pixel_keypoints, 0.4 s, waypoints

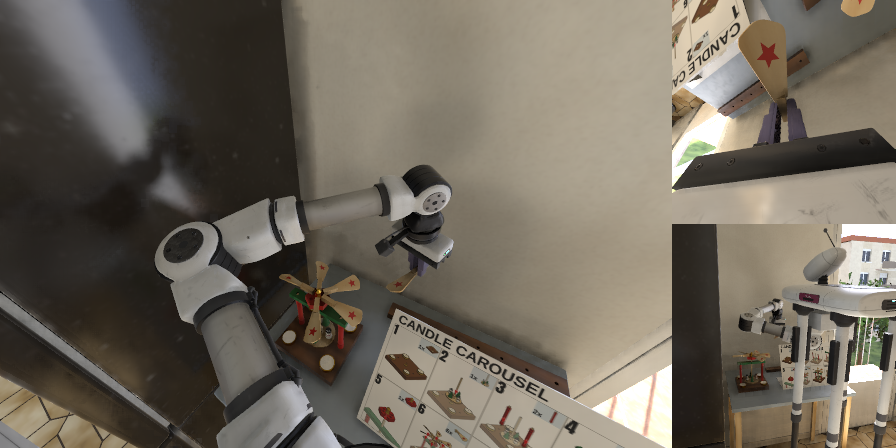R 188 101 539, 19 70 69, -62 -46 64, 11. Base. Camera 1484, 0 -81 -58

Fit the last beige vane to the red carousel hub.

R504527500517585497513575487 B500500500
